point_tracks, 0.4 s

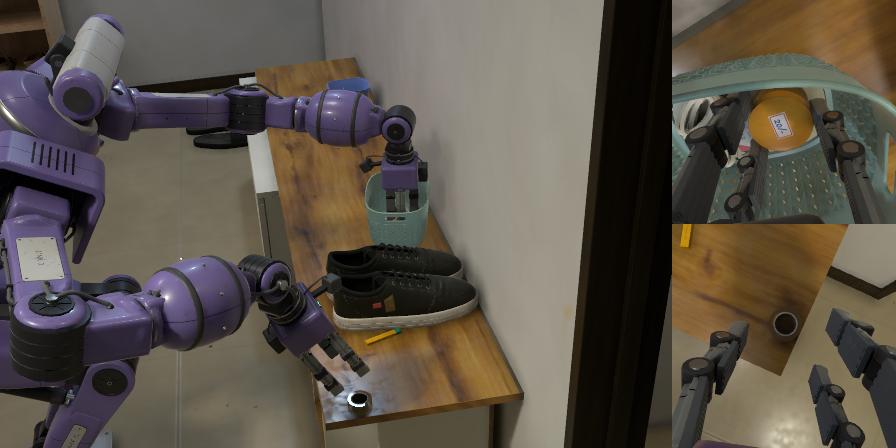R 4 236 1476, 47 61 64, 38 51 -77, 62. L 154 -4 2003, 7 86 51, -11 52 -85, 47. Camera 1485, -7 -86 -51
0: (302.7, 323.4, 1.400)
1: (328.2, 346.2, 1.508)
2: (346.6, 376.9, 1.444)
10: (399.6, 175.4, 1.942)
11: (400.7, 228.8, 1.975)
12: (401.9, 213.9, 2.032)

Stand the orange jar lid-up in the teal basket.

0: (305.9, 331.9, 1.419)
1: (333.5, 355.8, 1.524)
2: (353.0, 383.6, 1.458)
10: (399.6, 176.0, 1.942)
11: (400.8, 228.7, 1.977)
12: (401.9, 215.2, 2.029)
